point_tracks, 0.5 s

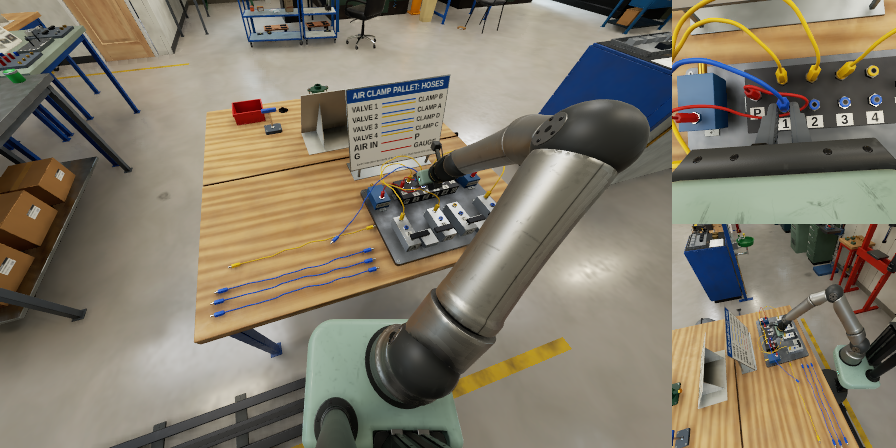R 313 -155 855, -15 8 99, 96 -24 17, 14. Base. Head 0 55. Camera 713, 0 -58 -82
0: (435.8, 173.0, 0.737)
1: (413.1, 183.3, 0.852)
2: (420.9, 181.5, 0.858)
base: (0.000, 0.000, 0.000)
head: (0.001, 0.958)

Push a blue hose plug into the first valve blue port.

0: (434.2, 175.9, 0.748)
1: (413.5, 185.3, 0.865)
2: (418.2, 184.2, 0.868)
